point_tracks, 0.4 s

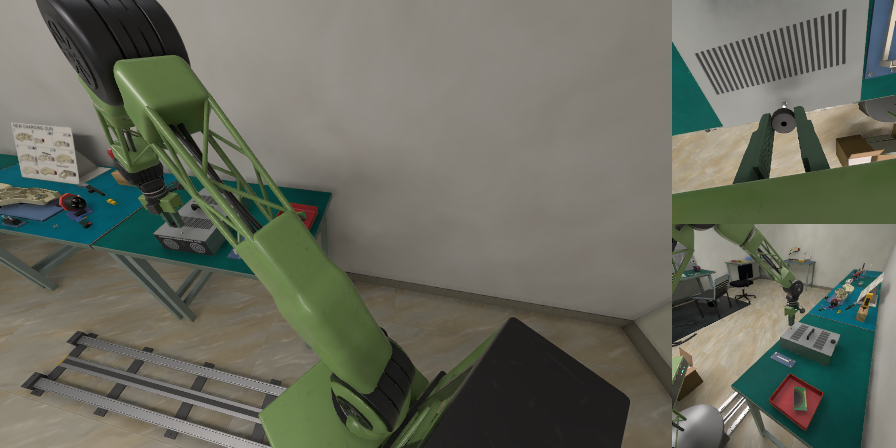R -589 8 836, 0 74 67, 99 11 -11, 27. Camera 693, 0 -74 -67
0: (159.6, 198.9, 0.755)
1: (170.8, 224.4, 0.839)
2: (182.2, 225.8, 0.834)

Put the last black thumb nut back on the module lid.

0: (160.3, 199.7, 0.758)
1: (172.2, 225.3, 0.840)
2: (181.9, 226.2, 0.837)
